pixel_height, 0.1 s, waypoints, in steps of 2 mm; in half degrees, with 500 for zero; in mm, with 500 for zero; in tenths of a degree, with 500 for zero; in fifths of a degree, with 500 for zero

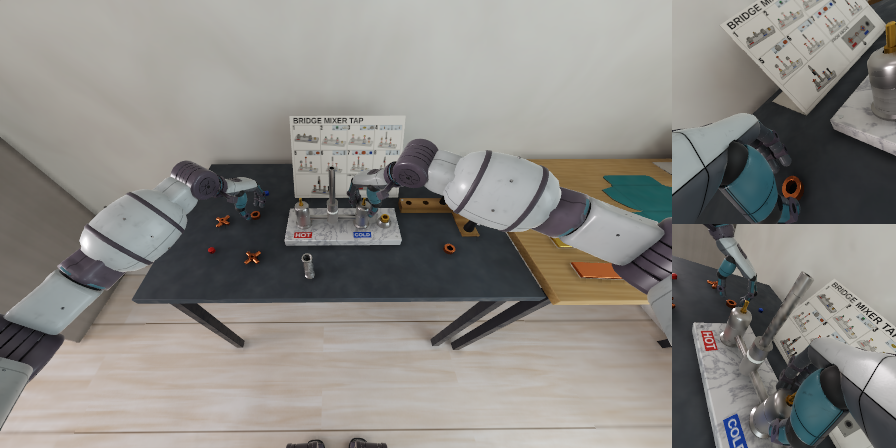R 89 520 511, -1 100 2, -63 -2 78, 39, tips 21 27 153, 34 87 155, 9 87 155. L -303 591 569, 1 100 2, -35 3 -94, 46, tips 21 -24 153, 34 -91 155, 9 -91 154. Base. Head 0 50. Camera 1412, 0 77 64, 100 0 0

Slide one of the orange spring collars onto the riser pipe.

R363206445500501500486t500503499i500499499m500499499 L254211402500501500500t500500500i500500500m500501500 B500500500 E500503
